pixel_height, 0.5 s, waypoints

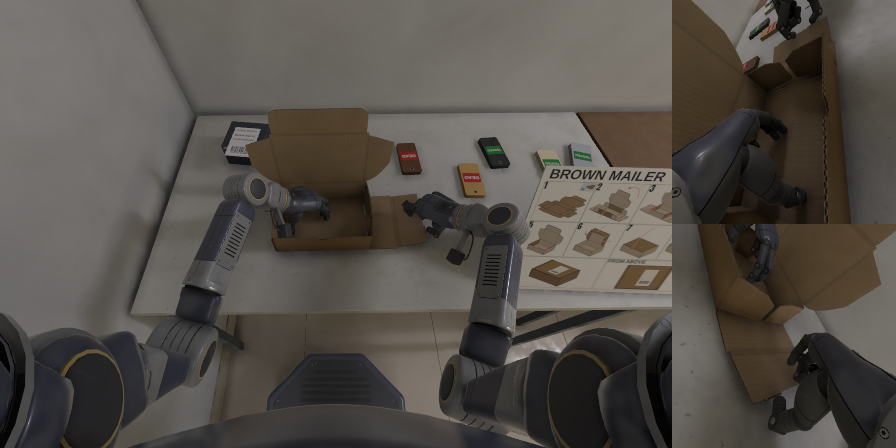R 214 659 396, -8 97 24, -74 -22 64, 29, tips 14 16 107, 16 77 108, 6 44 74, -10 40 66, -22 39 60. L -72 666 401, 1 100 1, -85 1 -52, 80, tips 14 3 124, 24 -94 126, 6 -92 125, -10 -41 64, -21 -39 58. Base. Head 0 59. Camera 682, 0 86 51, 100 0 0

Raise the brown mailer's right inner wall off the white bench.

R415220033503500509496t505503498i500500499m500500500r500500499l500500499 L309225005499500499499t501498501i500500500m500498501r500500499l501500499 B500500500 E500500
